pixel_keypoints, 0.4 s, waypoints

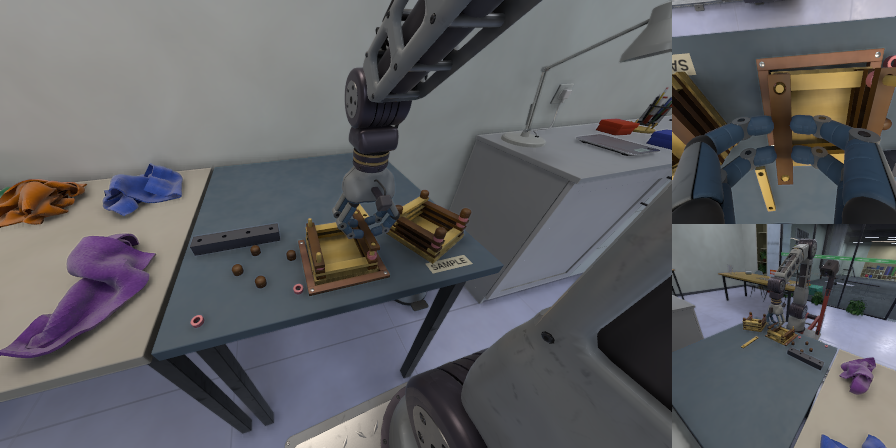R 58 16 479, 0 78 63, -98 14 -17, 14, tips 18 -17 130, 18 14 129, -18 14 130, -18 -16 130. Base. Head -20 39. Camera 375, 0 -78 -63

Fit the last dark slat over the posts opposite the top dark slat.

R530444522535515520516519518t500499501i500501500m500501500r500499500
